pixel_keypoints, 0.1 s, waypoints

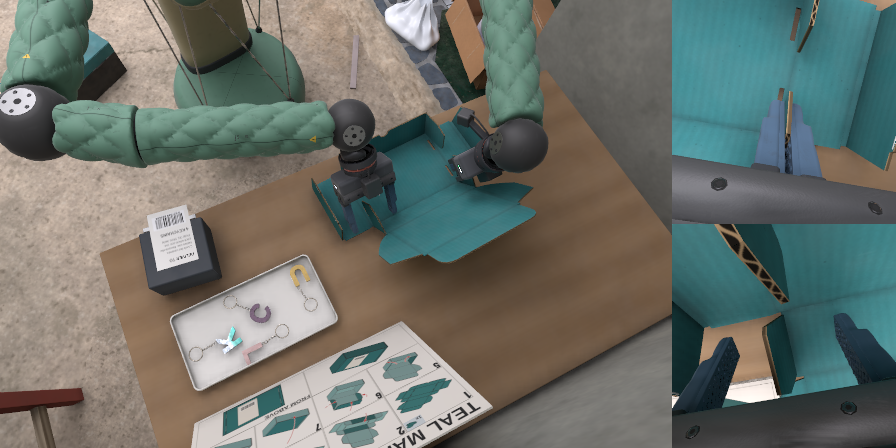R 75 -16 866, 25 74 63, 88 -44 18, 80. L 257 -125 905, -20 1 98, 88 -44 18, 2. Base. Camera 849, 2 -33 -94

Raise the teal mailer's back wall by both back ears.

R522409494513499495556467495 L651397500623408499617412500 B500500500
